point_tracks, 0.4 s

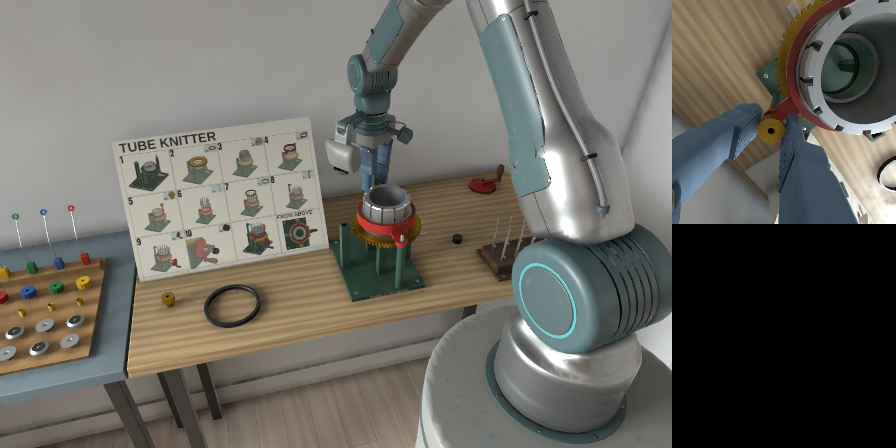R 75 -83 1069, 3 81 59, -61 48 -63, 24. Base. Camera 727, -3 -80 -60
0: (370.3, 134.2, 0.998)
1: (375.2, 180.3, 1.083)
2: (363.7, 189.1, 1.055)
base: (0.000, 0.000, 0.000)

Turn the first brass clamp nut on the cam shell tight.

0: (367.9, 132.2, 1.004)
1: (371.7, 182.1, 1.076)
2: (362.6, 182.8, 1.074)
